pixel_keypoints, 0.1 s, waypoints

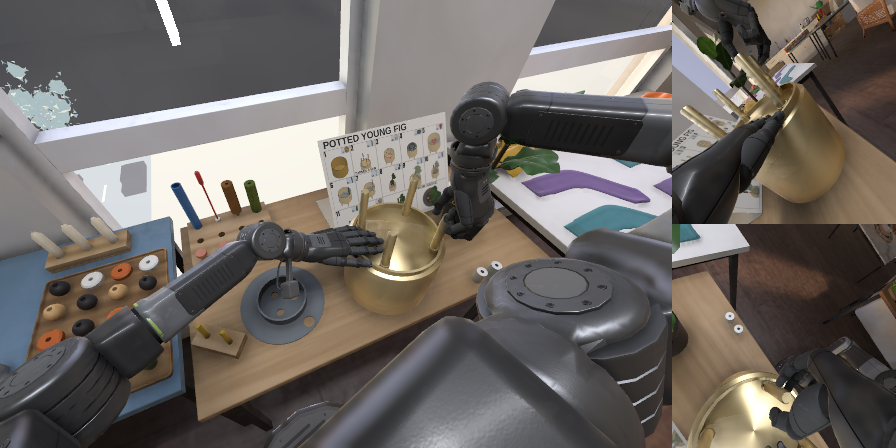R 218 -10 562, -30 36 88, 61 78 -11, 27, tips 15 26 124, 23 68 125, 6 68 125, -10 40 66, -21 39 60. L 15 104 654, 26 55 80, -90 44 0, 29, tips 55 -104 75, 27 -143 97, 4 -153 102, -18 -145 97, -40 -122 86. Base. Head -38 48. Camera 688, 1 -66 -75

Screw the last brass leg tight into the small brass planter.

R656449503602480499613501502t501507499i500497499m500498499r500500500l500500500 L492530515497574511511565513t493498500i500499499m503519517r500500500l500501501 B500501499 E498500
